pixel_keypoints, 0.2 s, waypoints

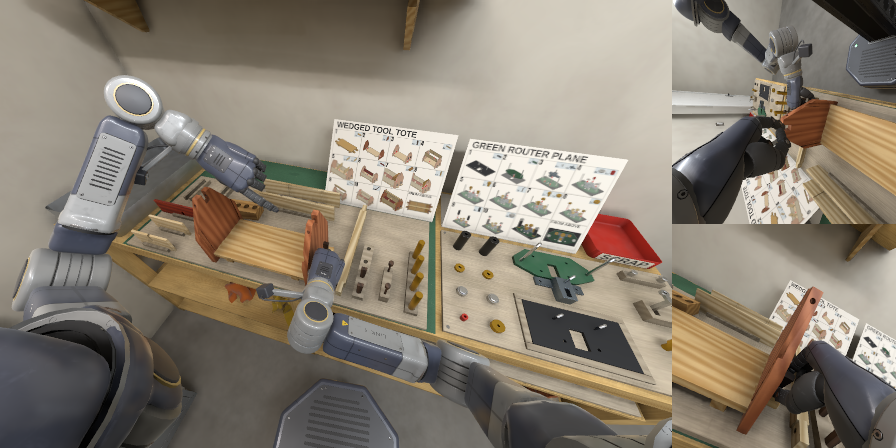R -44 115 618, -8 24 97, 28 -93 25, 0, tips 15 35 124, 16 56 127, 7 44 66, -10 42 59, -22 40 53. L -177 -79 515, 26 17 95, -78 -54 31, 0, tips 33 -78 94, 29 -110 122, 5 -40 64, -9 -37 59, -22 -37 55. Base. Head 9 49. Camera 624, 0 -66 -75

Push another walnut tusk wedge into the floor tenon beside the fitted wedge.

R483557506481567504483557505t501508497i501492498m500500500r500500500l500500500 L383416499419444499425451499t500500500i500500499m500500500r500500500l500500500 B500500500
